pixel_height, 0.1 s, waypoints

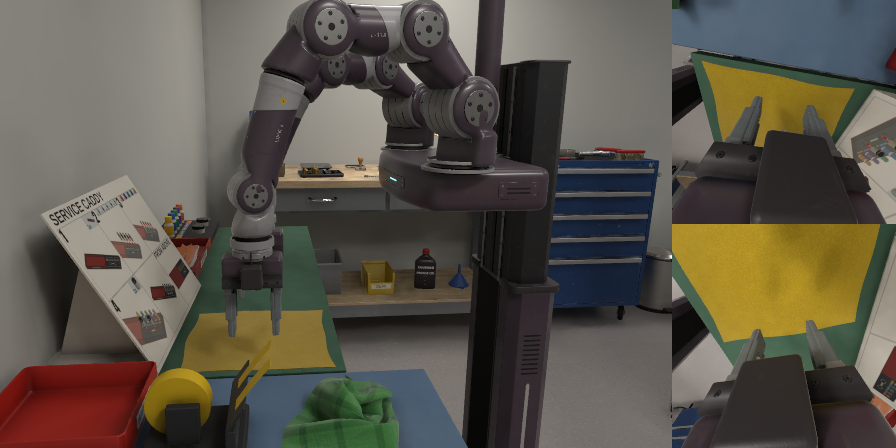R -149 370 1020, 0 100 1, -99 0 -11, 60. L -132 366 833, 0 100 0, -100 0 -10, 60. Base. Camera 431, 0 22 97, 100 -1 0

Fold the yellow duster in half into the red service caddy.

R260298041500500500500 L256337044500500500500 B500501500
